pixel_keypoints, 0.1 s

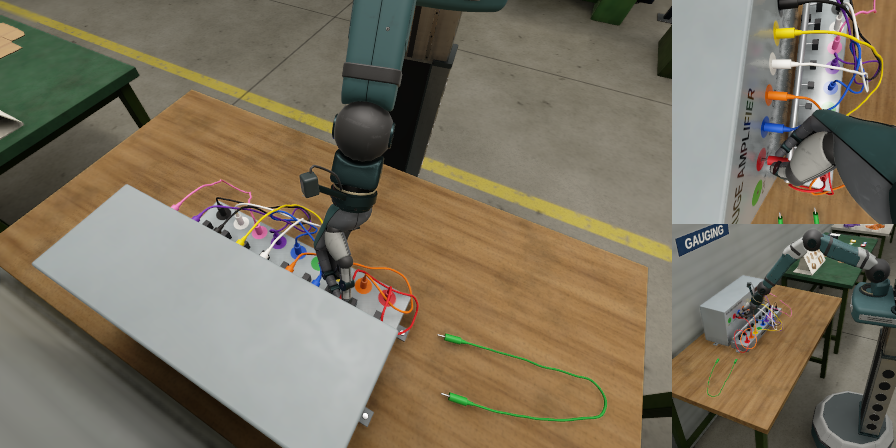R 9 105 484, 18 98 -10, -44 17 88, 1, tips 14 36 124, 17 58 125, 7 45 63. Camera 1447, -1 -55 -83

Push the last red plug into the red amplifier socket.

R491490490507608494502607486t503517494i503481493m500500500
